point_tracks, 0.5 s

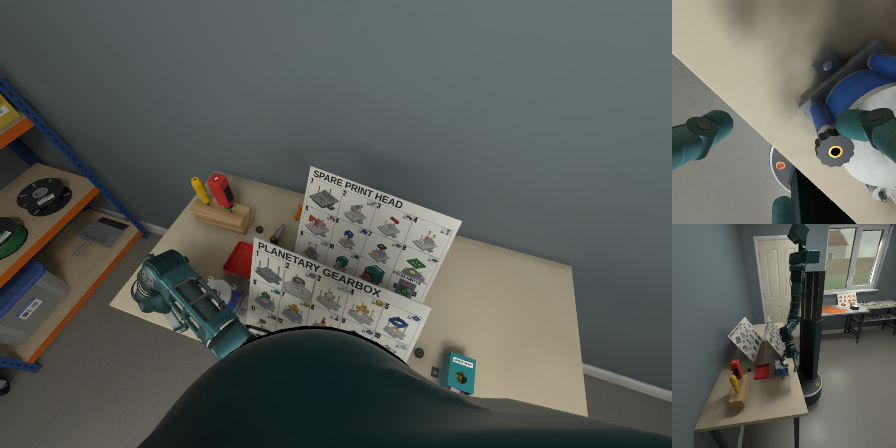R -404 218 778, 0 56 83, 100 2 -1, 80, tips 0 -48 152, 42 24 152, -42 24 152. Base. Camera 861, 0 -57 -82
0: (156.6, 289.7, 0.679)
1: (160.0, 306.8, 0.778)
2: (198.3, 307.8, 0.777)
3: (0.000, -0.048, 0.152)
4: (0.042, 0.024, 0.152)
5: (-0.042, 0.024, 0.152)
base: (0.000, 0.000, 0.000)

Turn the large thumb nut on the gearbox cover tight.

0: (159.3, 301.8, 0.663)
1: (162.5, 317.7, 0.763)
2: (201.5, 318.8, 0.761)
3: (0.000, -0.047, 0.152)
4: (0.040, 0.024, 0.152)
